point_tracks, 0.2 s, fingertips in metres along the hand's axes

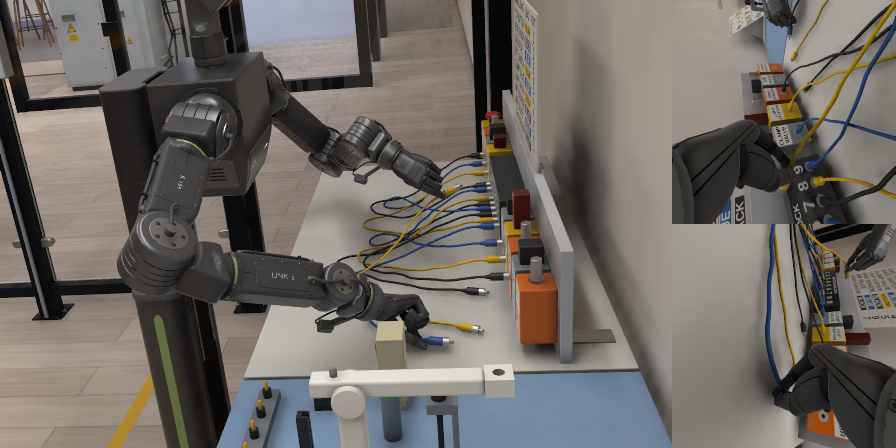R 147 204 1349, 64 77 -1, 50 -41 76, 0, tips 9 34 104, 15 38 104, 6 38 55, -8 35 49, -19 35 44. L 216 -63 1651, 78 46 43, -32 -30 90, 0, tips 11 -33 105, 13 -48 106, 6 -37 54, -8 -36 49, -18 -34 44. Base. Camera 721, -10 -92 -38
0: (375.8, 288.1, 1.350)
1: (418.3, 345.2, 1.341)
2: (423.2, 339.1, 1.356)
3 thumb: (0.009, 0.034, 0.104)
4 index: (0.015, 0.038, 0.104)
5 middle: (0.006, 0.038, 0.055)
6 ring: (-0.008, 0.035, 0.049)
7 little: (-0.019, 0.035, 0.044)
10: (395.7, 165.0, 1.599)
11: (436.4, 191.8, 1.660)
12: (440.6, 194.4, 1.642)
13 thumb: (0.011, -0.033, 0.105)
14 index: (0.013, -0.048, 0.106)
15 middle: (0.006, -0.037, 0.054)
16 ring: (-0.008, -0.036, 0.049)
17 little: (-0.018, -0.034, 0.044)
base: (0.000, 0.000, 0.000)

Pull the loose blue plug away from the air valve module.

0: (375.9, 287.9, 1.350)
1: (418.3, 345.0, 1.341)
2: (423.4, 338.8, 1.356)
3 thumb: (0.013, 0.040, 0.102)
4 index: (0.015, 0.034, 0.102)
5 middle: (0.006, 0.037, 0.056)
7 little: (-0.018, 0.034, 0.045)
10: (395.8, 165.1, 1.599)
11: (436.4, 191.8, 1.660)
12: (440.6, 194.4, 1.642)
13 thumb: (0.013, -0.041, 0.102)
14 index: (0.014, -0.039, 0.103)
16 ring: (-0.009, -0.036, 0.049)
17 little: (-0.018, -0.035, 0.043)
